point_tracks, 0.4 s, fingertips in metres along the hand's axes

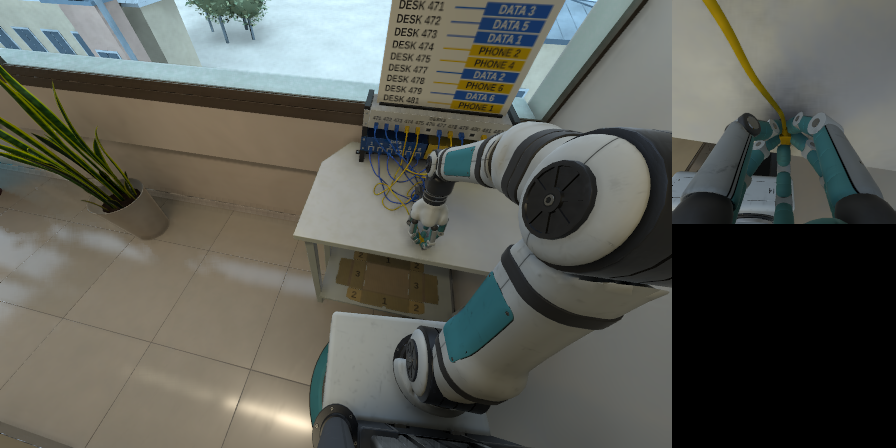R 268 47 705, 2 75 66, 64 49 -59, 18, tips 0 -14 145, 15 -5 145, 9 11 147, -13 17 144, -10 -4 146. Base. Camera 616, 0 -59 -81
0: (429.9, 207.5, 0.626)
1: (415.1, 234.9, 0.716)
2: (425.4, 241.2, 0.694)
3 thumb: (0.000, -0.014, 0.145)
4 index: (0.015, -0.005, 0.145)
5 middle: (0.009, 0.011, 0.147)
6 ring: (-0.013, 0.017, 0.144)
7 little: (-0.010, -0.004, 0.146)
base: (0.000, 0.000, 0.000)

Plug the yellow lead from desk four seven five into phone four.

0: (431.4, 205.1, 0.615)
1: (418.1, 234.2, 0.701)
2: (424.4, 238.1, 0.688)
3 thumb: (0.000, -0.003, 0.138)
4 index: (-0.002, 0.001, 0.135)
5 middle: (-0.003, -0.005, 0.134)
6 ring: (-0.003, 0.004, 0.136)
7 little: (0.009, 0.003, 0.133)
